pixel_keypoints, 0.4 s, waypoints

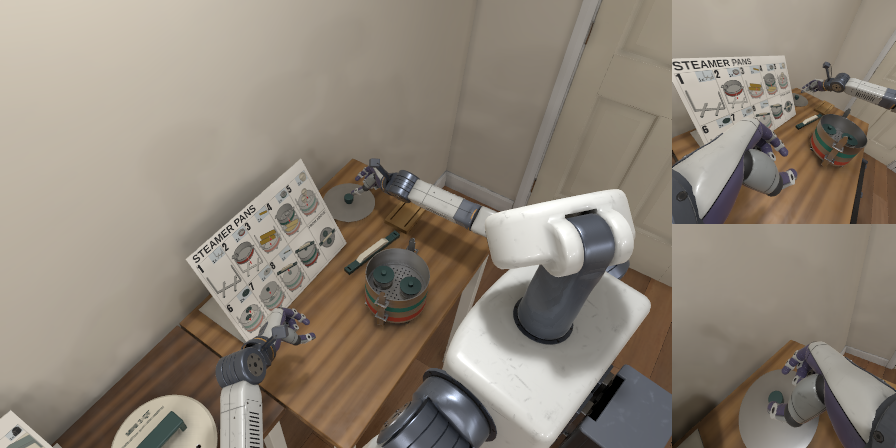R 64 -120 1605, -69 35 64, 21 -75 63, 29, tips 15 16 125, 15 77 125, 7 44 74, -10 40 66, -21 39 60. L -64 231 1162, 71 23 66, 34 72 -61, 11, tips 15 -29 124, 15 -65 125, 7 -43 74, -10 -41 66, -22 -39 60. Base. Camera 1233, -3 -65 -76

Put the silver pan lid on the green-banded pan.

R549416500518446502521434498t500500500i500501501m500500500r500500500l500500500 L392683471443694473436673476t500500500i500500500m500500499r500500500l500500500 B500500500
